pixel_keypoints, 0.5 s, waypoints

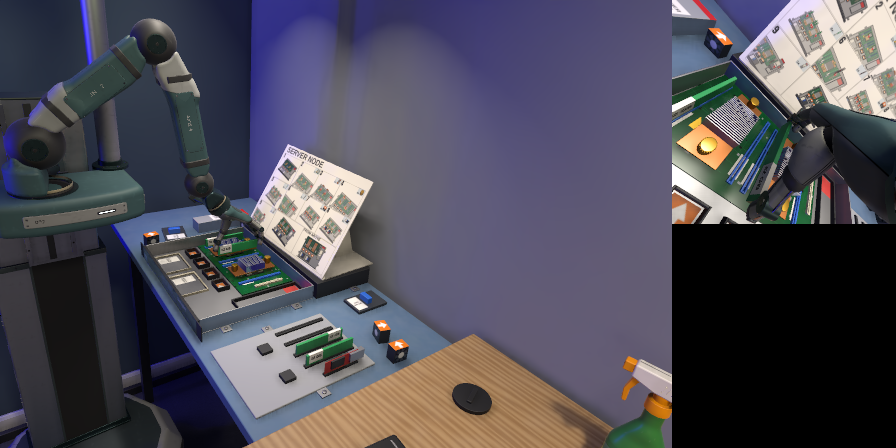R -289 63 1358, -4 94 33, 81 -17 56, 96, tips 16 -23 117, 22 116 119, 4 111 121. Base. Camera 1548, 9 -91 -40

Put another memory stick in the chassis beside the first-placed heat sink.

R401477517384538520419527518t498506502i500481507m500499500 B500500500
